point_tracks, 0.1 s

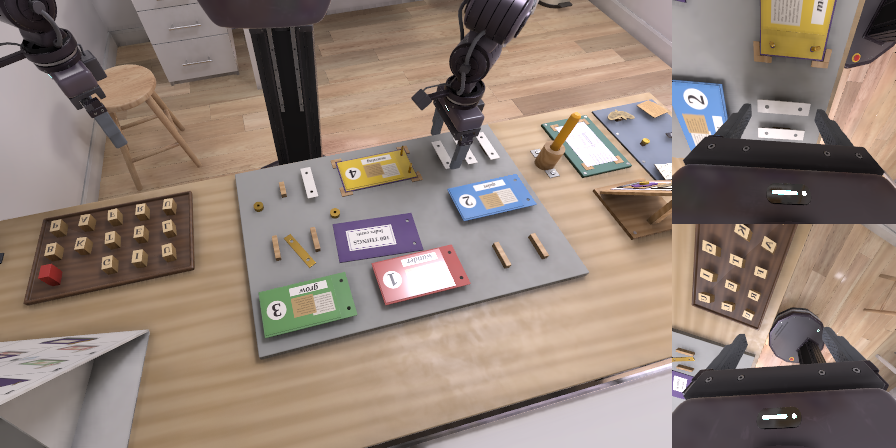R -414 -182 657, 2 54 84, -67 -62 41, 110. L 234 -166 785, 2 54 84, -24 -81 53, 92. Base. Camera 629, -2 -54 -84
0: (59.2, 59.7, 0.556)
1: (118.4, 140.4, 0.630)
2: (88.5, 103.3, 0.683)
10: (459.9, 98.5, 0.684)
11: (434.5, 127.0, 0.815)
12: (455.7, 164.2, 0.756)
base: (0.000, 0.000, 0.000)

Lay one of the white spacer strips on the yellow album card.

0: (59.3, 59.5, 0.556)
1: (118.5, 140.2, 0.630)
2: (88.5, 103.3, 0.684)
10: (457.9, 104.6, 0.696)
11: (433.3, 131.8, 0.827)
12: (454.1, 168.6, 0.768)
